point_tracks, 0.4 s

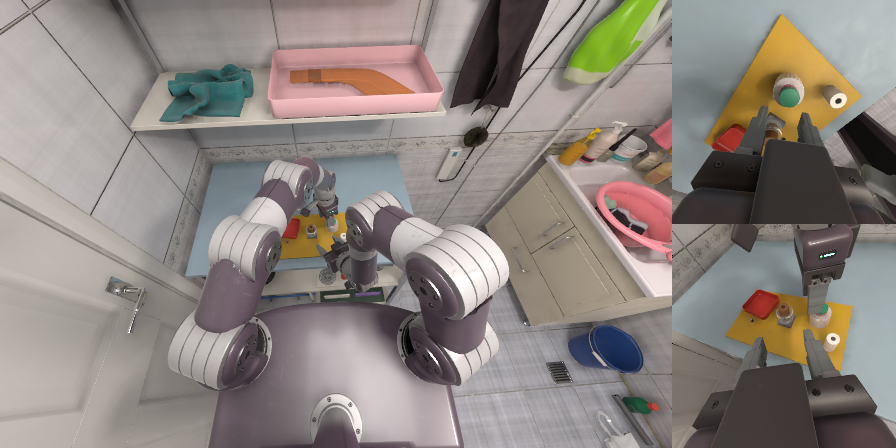R -28 70 852, -46 -33 82, 84 -46 29, 54. L -37 -20 959, 0 53 85, 53 72 -45, 44. Base. Camera 1715, 0 -53 -85
0: (343.8, 259.2, 0.753)
1: (317.5, 248.6, 0.841)
2: (335.8, 238.3, 0.863)
10: (324.1, 199.0, 0.857)
11: (329.7, 223.8, 0.945)
12: (321.2, 212.1, 0.974)
base: (0.000, 0.000, 0.000)

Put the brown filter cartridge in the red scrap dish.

0: (331.8, 247.7, 0.830)
1: (308.9, 239.2, 0.918)
2: (325.9, 229.9, 0.939)
10: (307.6, 204.2, 0.850)
11: (314.6, 228.7, 0.938)
12: (306.8, 217.3, 0.966)
